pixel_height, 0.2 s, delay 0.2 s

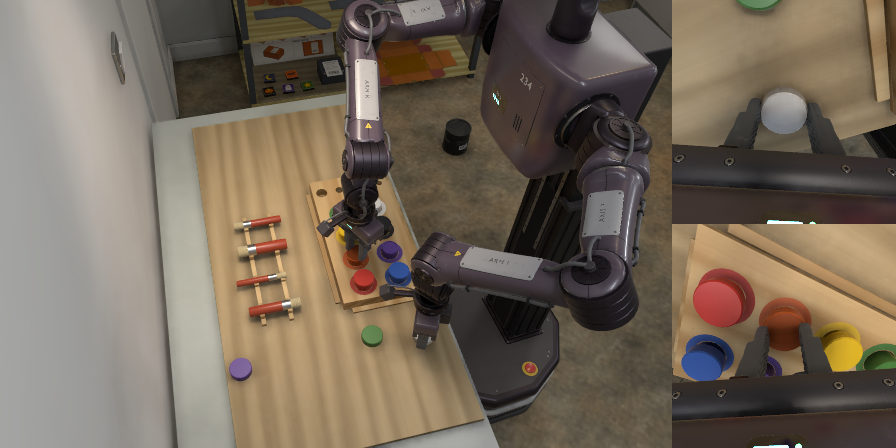R 50 1127 820, 0 100 0, -69 0 73, 30. L 189 1177 640, 1 100 -1, 21 0 98, 45. Base. Camera 1204, 0 78 62, 100 0 0

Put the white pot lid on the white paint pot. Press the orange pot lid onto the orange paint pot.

R355250072500500499500 L421333026500500500490 B500500500
